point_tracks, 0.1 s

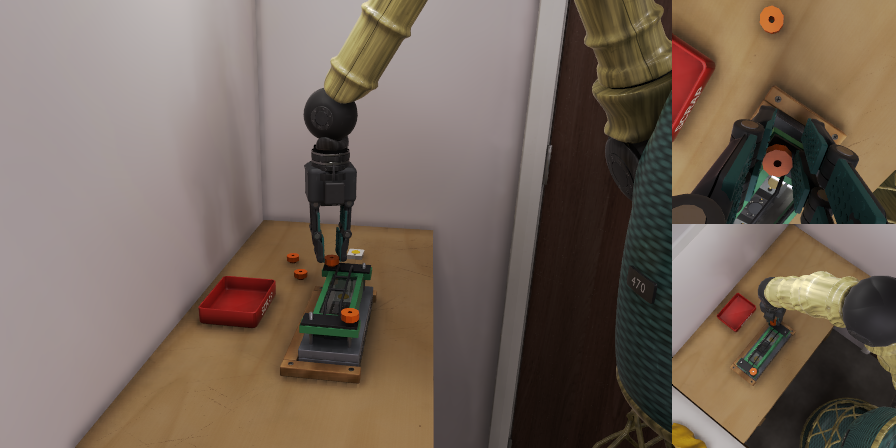R -10 40 1020, -1 94 34, 99 -4 14, 25. Camera 1364, 1 -94 -34
0: (329.4, 179.6, 0.979)
1: (316.3, 246.8, 1.016)
2: (342.0, 245.5, 1.023)

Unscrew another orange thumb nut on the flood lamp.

0: (323.8, 180.3, 0.976)
1: (313.6, 249.8, 1.003)
2: (332.5, 244.5, 1.028)
